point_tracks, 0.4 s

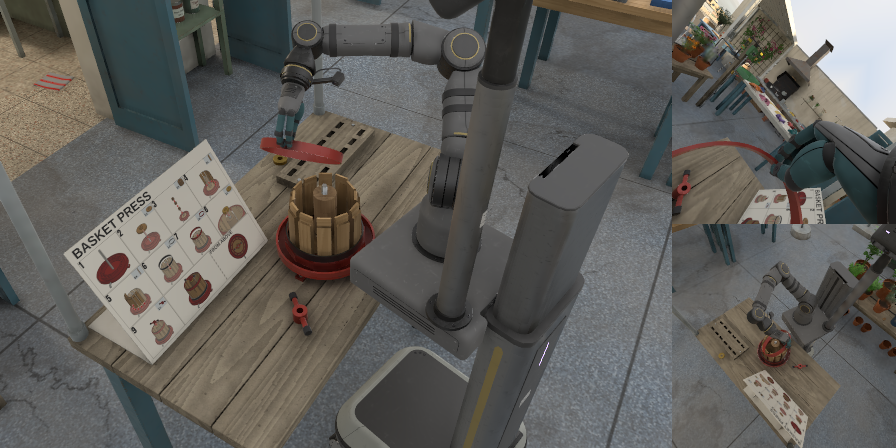R -95 -163 1206, -11 92 38, -27 34 -90, 0, tips 14 34 102, 17 45 103, 3 46 104. Base. Camera 1108, 0 -71 -70
0: (292.5, 81.0, 1.160)
1: (289.1, 140.4, 1.215)
2: (285.7, 142.6, 1.197)
3: (0.014, 0.034, 0.102)
4: (0.017, 0.045, 0.103)
5: (0.003, 0.046, 0.104)
base: (0.000, 0.000, 0.000)

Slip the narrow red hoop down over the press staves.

0: (319.0, 95.8, 1.187)
1: (318.3, 148.3, 1.262)
2: (315.5, 152.5, 1.246)
3: (0.017, 0.062, 0.085)
4: (0.017, 0.029, 0.094)
5: (0.004, 0.039, 0.099)
